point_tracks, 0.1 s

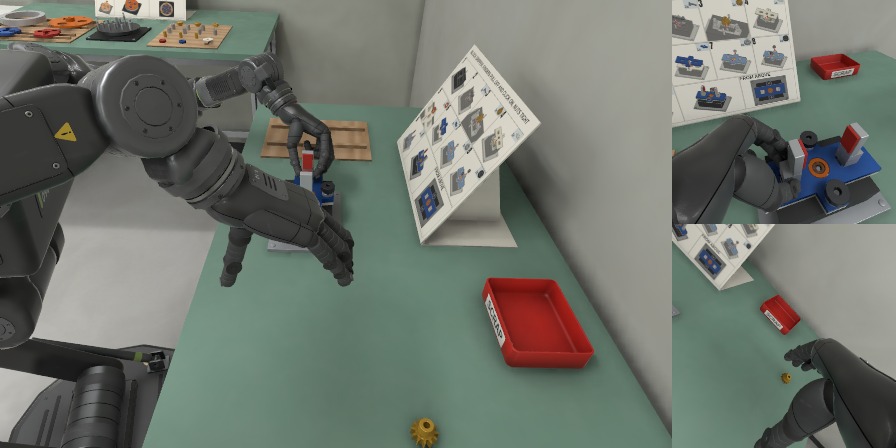R -56 48 472, -4 78 62, 97 -12 22, 96, tips 15 -12 123, 21 106 124, 4 106 125, -13 107 122, -28 104 102. L -53 -109 887, -3 100 5, -100 -3 -3, 20, tips 15 -26 124, 24 -61 126, 6 -62 126, -10 -40 66, -22 -39 60. Base. Camera 557, 4 -78 -62
0: (278.4, 172.5, 0.398)
1: (227.9, 275.6, 0.460)
2: (335.1, 260.2, 0.485)
3: (0.015, -0.012, 0.123)
4: (0.021, 0.106, 0.124)
5: (0.004, 0.106, 0.125)
6: (-0.013, 0.107, 0.122)
7: (-0.028, 0.104, 0.102)
10: (310.5, 109.4, 0.881)
11: (298.7, 169.0, 0.887)
12: (318.5, 169.7, 0.888)
13: (0.015, -0.026, 0.124)
14: (0.024, -0.061, 0.126)
15: (0.006, -0.062, 0.126)
16: (-0.010, -0.040, 0.066)
17: (-0.022, -0.039, 0.060)
base: (0.000, 0.000, 0.000)

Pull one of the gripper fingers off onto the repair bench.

0: (278.4, 172.3, 0.398)
1: (227.8, 275.4, 0.460)
2: (334.9, 260.1, 0.485)
10: (310.3, 109.5, 0.881)
11: (303.0, 169.2, 0.887)
12: (313.9, 169.6, 0.888)
13: (0.017, -0.054, 0.115)
14: (0.021, -0.050, 0.122)
15: (0.006, -0.050, 0.120)
16: (-0.010, -0.041, 0.064)
17: (-0.021, -0.039, 0.058)
